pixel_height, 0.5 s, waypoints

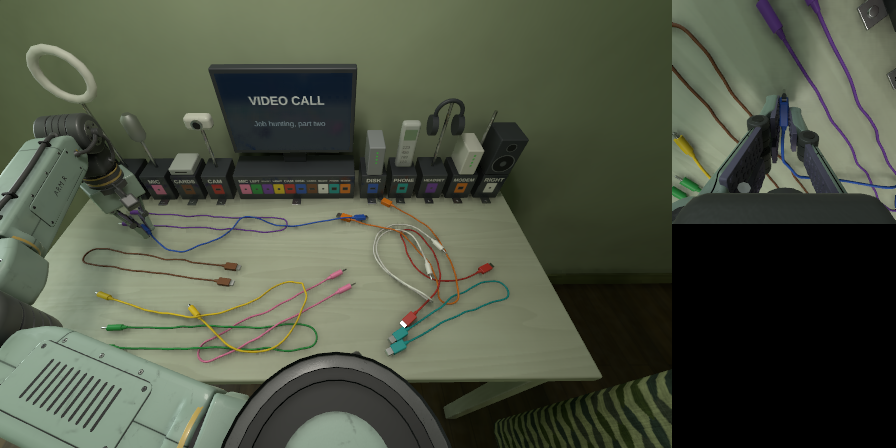R -456 523 435, -1 100 0, 62 0 79, 9. Base. Head 0 50. Camera 573, 0 76 65, 100 0 0

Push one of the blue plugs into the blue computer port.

R188223073499537500498 B500500500
